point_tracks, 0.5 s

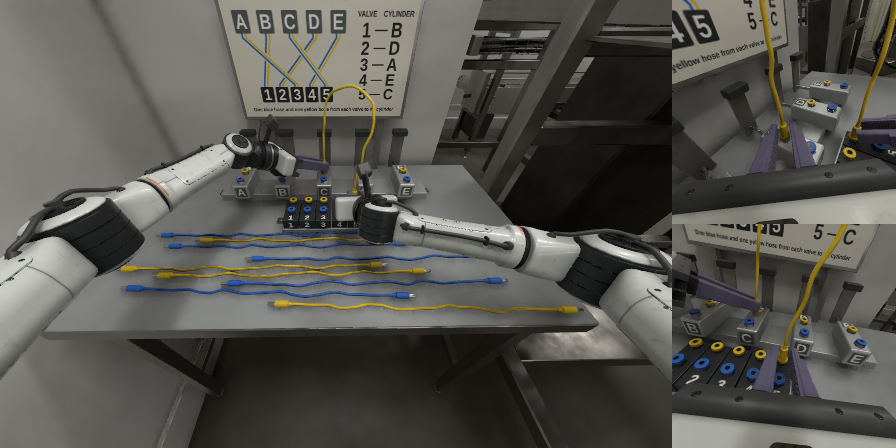R 54 -81 625, -7 -30 95, 100 -5 6, 21. L -45 -182 689, 71 -7 70, 63 52 -58, 21. Base. Head 0 43. Camera 442, 0 -73 -68
0: (362.2, 203.7, 0.511)
1: (346.9, 194.5, 0.624)
2: (361.6, 193.8, 0.626)
10: (286.9, 158.6, 0.605)
11: (324.5, 166.3, 0.677)
12: (316.6, 161.2, 0.701)
base: (0.000, 0.000, 0.000)
head: (0.000, 0.749)

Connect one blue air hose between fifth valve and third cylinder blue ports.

0: (369.7, 219.5, 0.448)
1: (350.5, 207.5, 0.561)
2: (366.7, 206.4, 0.564)
10: (269.8, 158.0, 0.573)
11: (311.0, 166.9, 0.646)
12: (303.3, 161.4, 0.669)
